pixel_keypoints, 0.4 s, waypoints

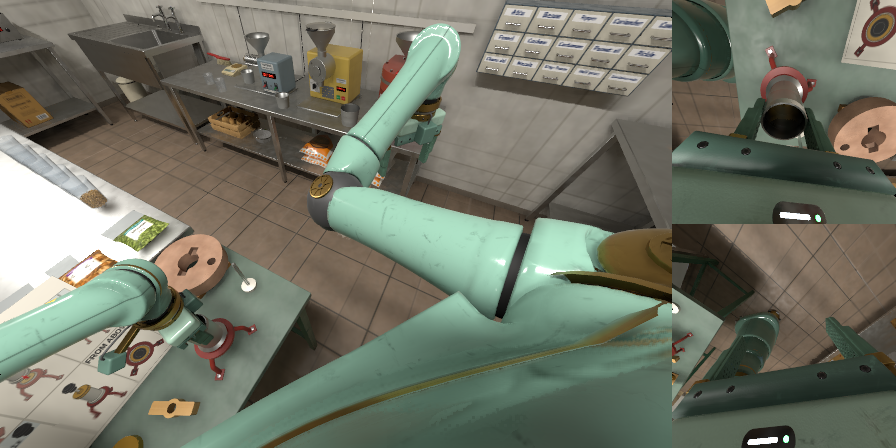R 162 -145 537, 0 62 79, 90 -34 27, 110. L -296 226 480, 0 63 78, -80 -46 37, 52. Base. Camera 682, 0 -62 -79

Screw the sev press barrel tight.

R580333500 L327628501351637506373675494 B500500500
